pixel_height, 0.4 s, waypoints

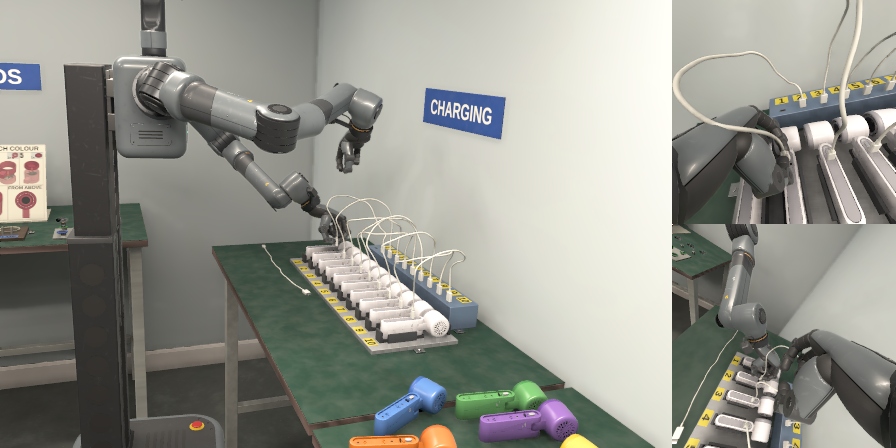R 38 305 1726, -8 100 -4, -14 2 99, 6, tips 17 31 107, 25 62 109, 6 44 75, -13 40 66. L 30 544 1825, 21 91 -36, -84 -2 -54, 0, tips 17 -34 108, 24 -51 109, 6 -44 64, -13 -42 57. Base. Camera 627, 1 25 97, 100 -5 0

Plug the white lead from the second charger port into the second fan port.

R343172322500500500501t500500500i500500500m500500500r500500500 L337244081500500500500t503486493i499513491m500500501r500500500 B500500500
